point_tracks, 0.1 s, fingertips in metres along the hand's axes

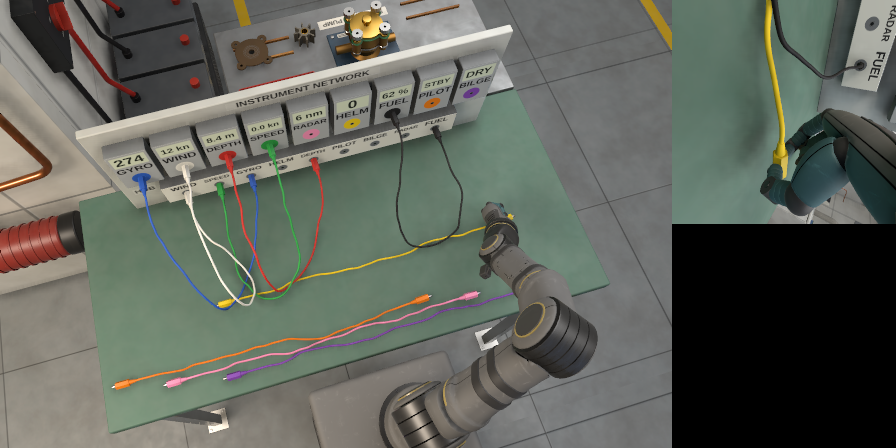R 384 -14 1244, 68 1 73, -46 -78 43, 3, tips 17 27 91, 16 48 91, 6 36 56. Base. Camera 1181, -1 -37 -93
0: (480.2, 215.7, 1.156)
1: (509.3, 220.5, 1.239)
2: (503.2, 212.7, 1.249)
3 thumb: (0.017, 0.027, 0.091)
4 index: (0.016, 0.048, 0.091)
5 middle: (0.006, 0.036, 0.056)
base: (0.000, 0.000, 0.000)

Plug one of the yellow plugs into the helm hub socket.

0: (490.5, 203.6, 1.096)
1: (518.5, 208.8, 1.182)
2: (512.6, 201.8, 1.191)
3 thumb: (0.015, 0.037, 0.084)
4 index: (0.018, 0.039, 0.086)
5 middle: (0.006, 0.036, 0.054)
